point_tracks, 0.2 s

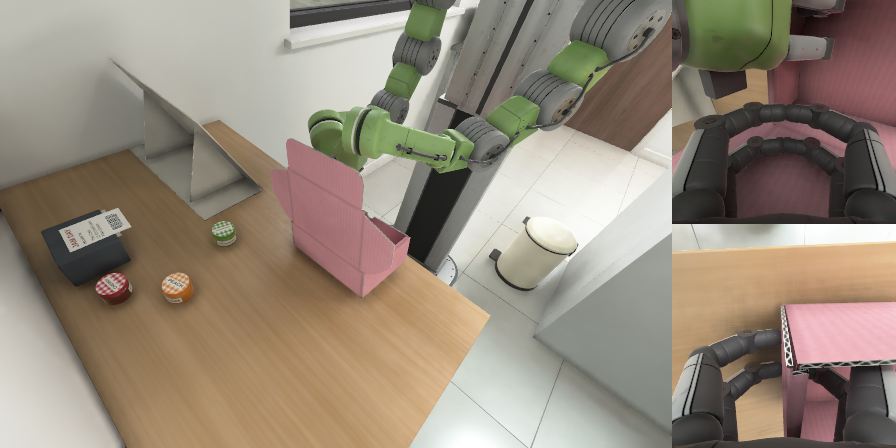R -26 -3 848, -2 82 57, 71 41 -57, 5, tips 18 -7 129, 18 13 127, -18 13 129, -18 -8 130. L -56 -27 723, -44 52 73, 62 77 -18, 0, tips 19 6 129, 18 -4 129, -18 -5 129, -18 5 129. Base. Camera 619, 11 -69 -72
0: (325.6, 182.2, 0.780)
1: (322.4, 219.9, 0.855)
2: (328.7, 223.6, 0.841)
3: (0.018, -0.007, 0.129)
4: (0.018, 0.013, 0.127)
5: (-0.018, 0.013, 0.129)
6: (-0.018, -0.008, 0.130)
10: (333.0, 179.2, 0.635)
11: (313.3, 214.6, 0.721)
12: (308.2, 208.0, 0.725)
13: (0.019, 0.006, 0.129)
14: (0.018, -0.004, 0.129)
15: (-0.018, -0.005, 0.129)
16: (-0.018, 0.005, 0.129)
base: (0.000, 0.000, 0.000)

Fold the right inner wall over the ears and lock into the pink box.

0: (325.9, 182.0, 0.780)
1: (323.3, 220.1, 0.853)
2: (328.4, 223.1, 0.842)
3: (0.018, 0.009, 0.116)
4: (0.018, -0.007, 0.113)
5: (-0.018, -0.012, 0.110)
6: (-0.018, 0.017, 0.108)
10: (356.5, 180.2, 0.607)
11: (338.0, 222.2, 0.690)
12: (327.0, 208.1, 0.700)
13: (0.019, 0.021, 0.131)
14: (0.018, -0.021, 0.130)
15: (-0.018, -0.021, 0.131)
16: (-0.018, 0.021, 0.130)
